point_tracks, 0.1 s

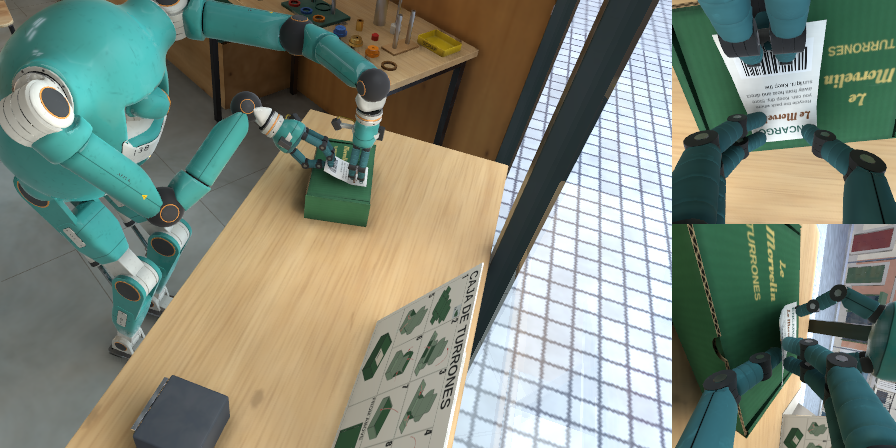R -20 -154 1361, 81 51 29, 57 -56 -60, 0, tips 0 -10 145, 12 6 147, -12 6 147. L 60 -136 1368, -10 71 70, 27 -66 70, 36, tips 0 27 146, 12 -26 147, -12 -26 147. Base. Camera 959, 10 -70 -70
0: (286.0, 133.3, 1.326)
1: (324.6, 163.0, 1.367)
2: (329.1, 157.8, 1.355)
3: (0.000, -0.010, 0.145)
4: (0.012, 0.006, 0.147)
5: (-0.012, 0.006, 0.147)
10: (365.7, 127.8, 1.284)
11: (361.8, 161.4, 1.388)
12: (356.4, 174.6, 1.349)
13: (0.000, 0.027, 0.146)
14: (0.012, -0.026, 0.147)
15: (-0.012, -0.026, 0.147)
base: (0.000, 0.000, 0.000)

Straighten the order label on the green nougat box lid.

0: (285.7, 133.1, 1.326)
1: (324.2, 162.8, 1.367)
2: (328.9, 157.6, 1.355)
3: (0.000, -0.008, 0.144)
4: (0.012, 0.004, 0.147)
5: (-0.012, 0.004, 0.147)
10: (364.9, 131.1, 1.290)
11: (361.1, 164.3, 1.394)
12: (355.6, 177.7, 1.355)
14: (0.012, -0.026, 0.146)
15: (-0.012, -0.026, 0.146)
